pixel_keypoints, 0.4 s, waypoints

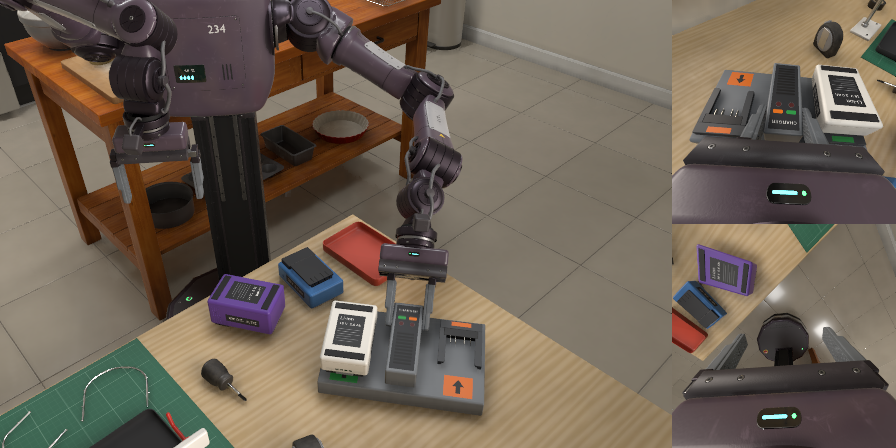R -293 -54 1075, 1 79 61, -100 7 -6, 110. L 116 158 1031, -13 96 -25, -98 -10 15, 48. Camera 1679, -1 -79 -61

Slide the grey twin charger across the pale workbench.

R314359500366448500289455500 L554529507541636501577634512
